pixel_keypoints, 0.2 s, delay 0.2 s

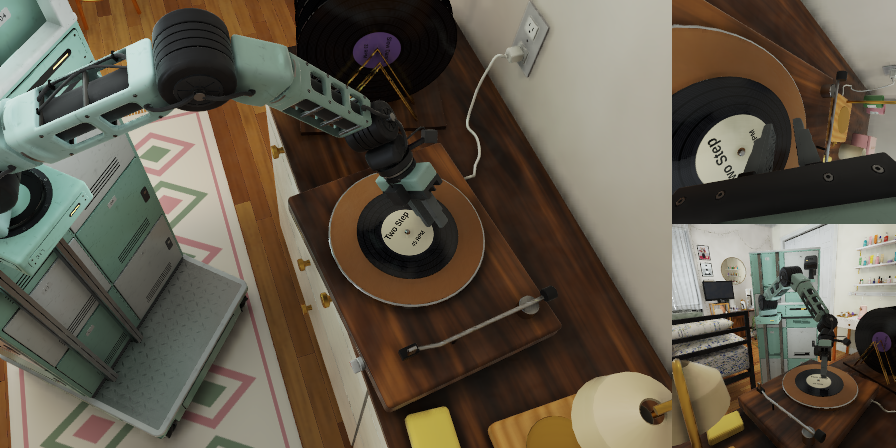R 184 -9 1098, 56 71 43, 58 4 -82, 24. Camera 1090, 2 -49 -87

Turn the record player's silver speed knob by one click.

R539441465561499485575514485
